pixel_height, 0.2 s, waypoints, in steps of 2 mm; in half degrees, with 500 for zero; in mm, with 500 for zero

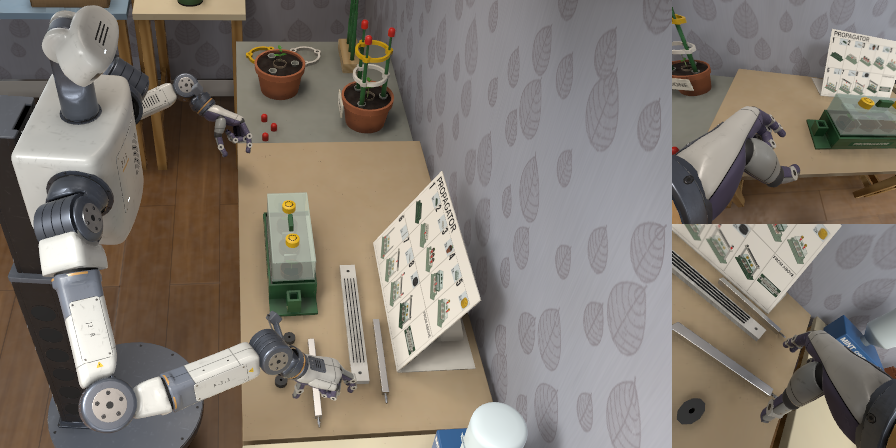R 66 1434 915, 7 100 1, 98 -8 19, 96, tips 15 -12 123, 24 105 124, 6 106 125, -10 40 66, -21 39 60. L -189 1374 1639, 23 71 -67, -95 0 -32, 33, tips 15 -14 124, 15 -80 125, 6 -44 75, -10 -40 66, -21 -39 60. Camera 2295, 5 71 70, 100 -7 0

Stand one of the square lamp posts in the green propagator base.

R318391425505508507500t500500500i499500500m499500500r500500500l500499501 L235150460500500500499t500500500i500500500m500500500r500500500l499500499
